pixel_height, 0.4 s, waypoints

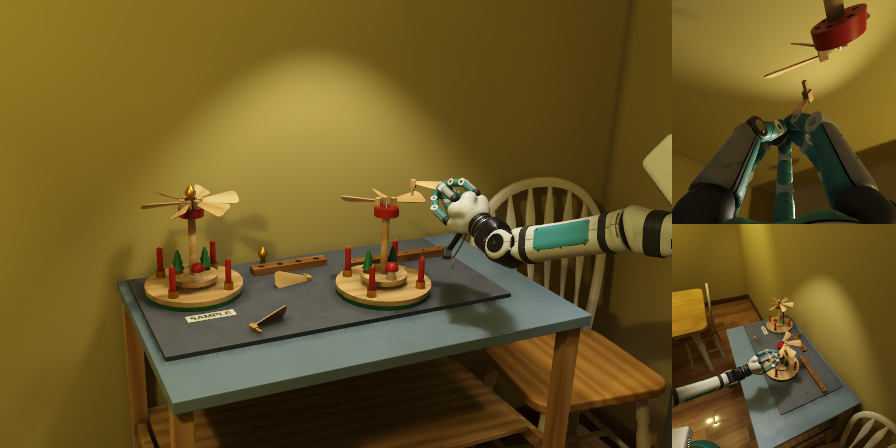R 256 503 1696, -41 -20 89, -5 -97 -24, 7, tips 0 -6 145, 13 -4 146, 7 11 146, -7 12 147, -12 -2 148. Base. Camera 772, 1 33 95, 100 -2 0

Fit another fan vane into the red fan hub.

R424204247515507489493t500502499i497502498m498496498r502494497l504503497 B500500500
